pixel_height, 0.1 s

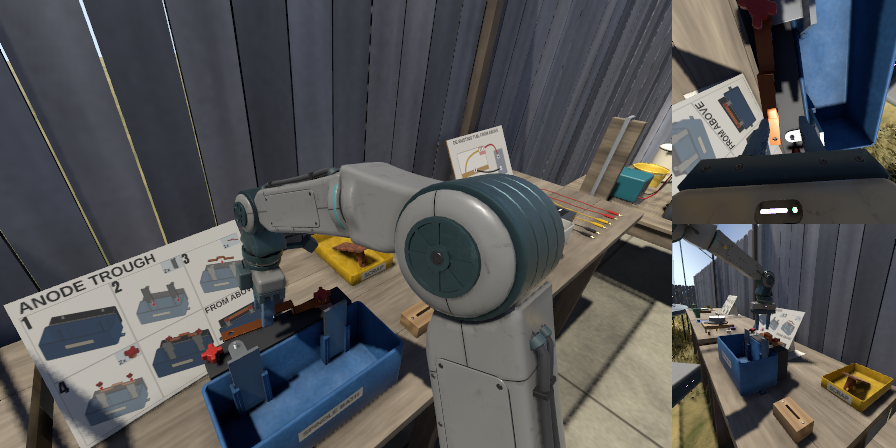R -142 473 430, -10 99 -6, 47 -1 -88, 42. Base. Camera 657, 0 53 85, 100 0 0

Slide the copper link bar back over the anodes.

R268302182499504503500 B500500500
